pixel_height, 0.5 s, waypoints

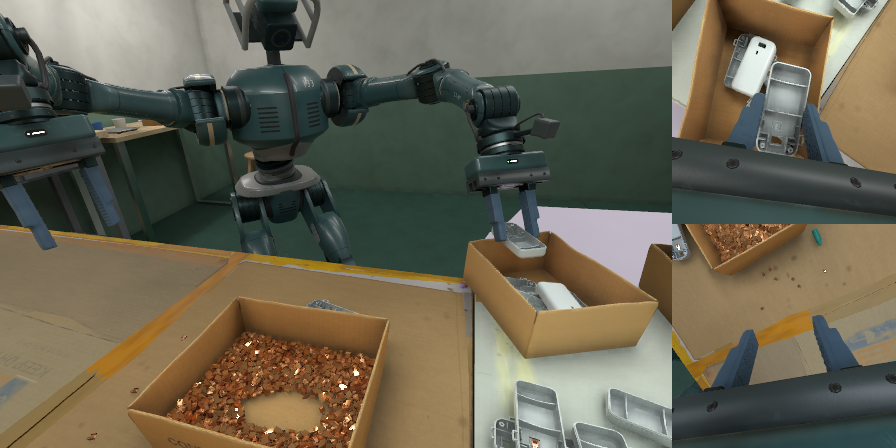R -315 147 353, 24 96 -15, -54 0 -84, 58. L 264 243 456, 4 83 -55, -100 1 -6, 40. Camera 362, -3 42 91, 100 7 0

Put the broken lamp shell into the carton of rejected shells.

R079226215500500500500 L512261065500500500490
